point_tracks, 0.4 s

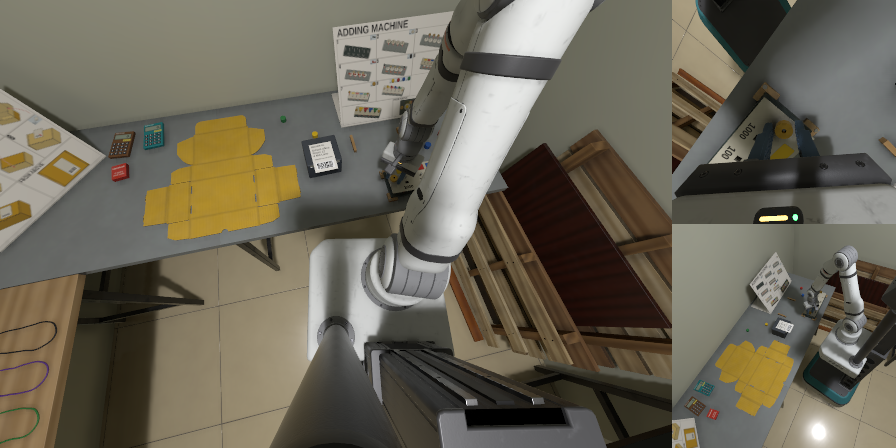R 195 -156 751, 0 37 93, -85 -48 20, 31. Base. Camera 696, 0 -36 -93
0: (403.2, 152.9, 0.639)
1: (400.1, 179.9, 0.746)
2: (386.4, 173.1, 0.756)
base: (0.000, 0.000, 0.000)

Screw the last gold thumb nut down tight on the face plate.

0: (403.3, 152.5, 0.639)
1: (396.0, 177.6, 0.749)
2: (390.6, 174.9, 0.753)
